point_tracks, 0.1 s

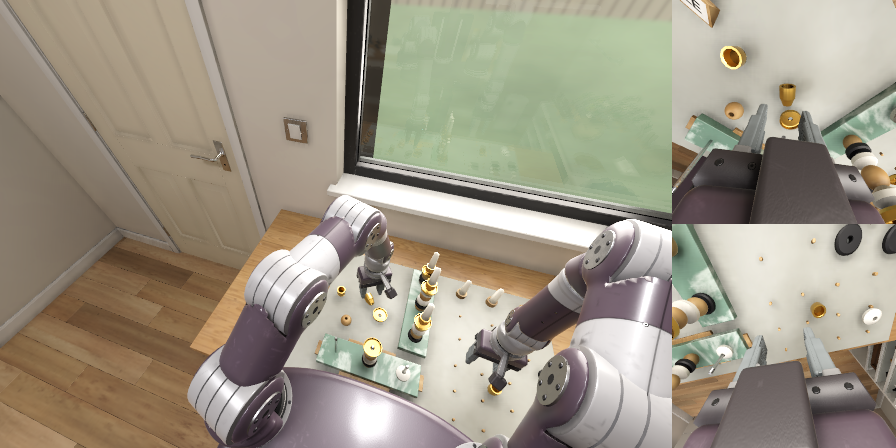R 373 352 698, 0 68 74, 92 29 -27, 54. L 114 220 897, -1 69 73, 97 -16 16, 46. Base. Camera 906, 0 -67 -74
0: (503.2, 345.1, 0.610)
1: (466.5, 355.4, 0.708)
2: (497.5, 367.8, 0.688)
10: (373.9, 269.7, 0.810)
11: (379.5, 288.3, 0.903)
12: (360.2, 292.3, 0.892)
base: (0.000, 0.000, 0.000)

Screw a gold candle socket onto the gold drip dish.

10: (372.9, 268.9, 0.831)
11: (377.8, 285.6, 0.927)
12: (360.1, 292.3, 0.910)
base: (0.000, 0.000, 0.001)
